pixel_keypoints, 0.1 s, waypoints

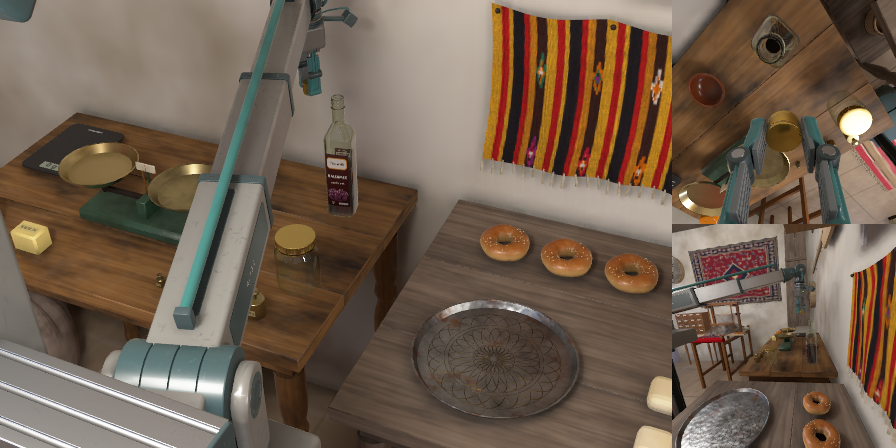R -52 -282 1818, 4 80 60, 45 52 -73, 31. Camera 1202, -5 -80 -60

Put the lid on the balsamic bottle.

R492190514493269507498275519
